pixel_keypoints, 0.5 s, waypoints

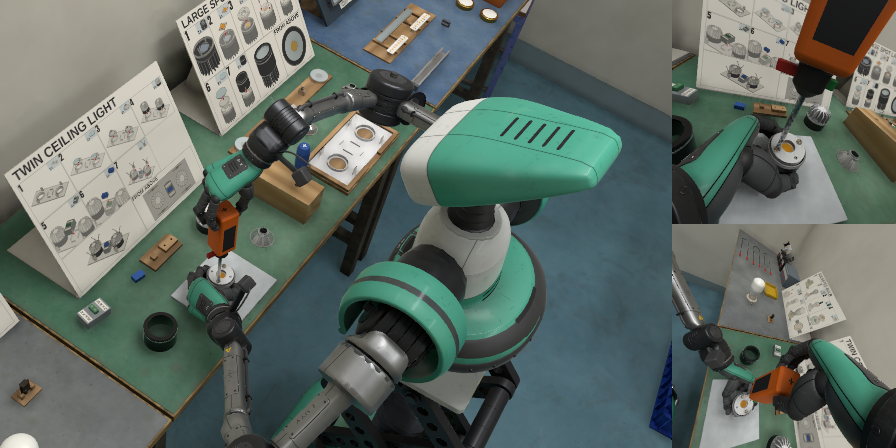R -202 -11 1422, -19 62 76, -85 28 -44, 35, tips 10 21 124, 25 69 125, 6 72 125, -10 43 56, -22 42 51. L -235 117 1616, 22 -19 96, 90 42 -12, 47, tips 14 -17 124, 23 -78 125, 6 -80 125, -10 -43 56, -22 -42 51. Base. Camera 1384, 18 -62 -77

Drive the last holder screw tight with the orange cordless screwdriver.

R394424501398484500379496504t515542484i497480494m499477492r500499500l500500500 L363607501396591501374575500t503461487i497521495m500520495r500500500l500500500
